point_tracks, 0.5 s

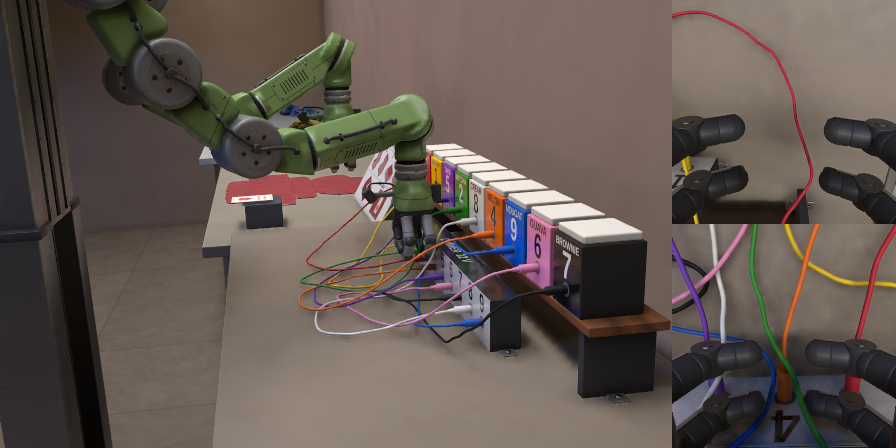R 144 61 1342, 5 97 24, -11 -24 96, 24, tips 19 -20 130, 18 20 130, -18 20 130, -18 -20 131. L 12 -119 1613, 5 97 24, -12 -23 97, 46, tips 18 31 130, 18 -31 131, -18 -31 130, -18 31 131. Base. Camera 447, -5 -97 -24
0: (410.8, 192.7, 1.313)
1: (415.3, 259.5, 1.321)
2: (410.1, 252.8, 1.364)
3: (0.019, -0.020, 0.130)
4: (0.018, 0.020, 0.130)
5: (-0.018, 0.020, 0.130)
6: (-0.018, -0.020, 0.131)
10: (337.5, 115.5, 1.585)
11: (338.4, 167.3, 1.645)
12: (342.1, 172.1, 1.582)
13: (0.018, 0.031, 0.130)
14: (0.018, -0.031, 0.131)
15: (-0.018, -0.031, 0.130)
16: (-0.018, 0.031, 0.131)
base: (0.000, 0.000, 0.000)

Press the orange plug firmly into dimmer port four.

0: (404.4, 188.6, 1.312)
1: (409.2, 255.9, 1.317)
2: (403.5, 248.4, 1.365)
3: (0.019, -0.023, 0.130)
4: (0.018, 0.023, 0.131)
5: (-0.018, 0.023, 0.130)
6: (-0.018, -0.023, 0.131)
10: (337.3, 115.5, 1.584)
11: (338.1, 167.3, 1.645)
12: (341.9, 172.1, 1.581)
16: (-0.018, 0.031, 0.130)
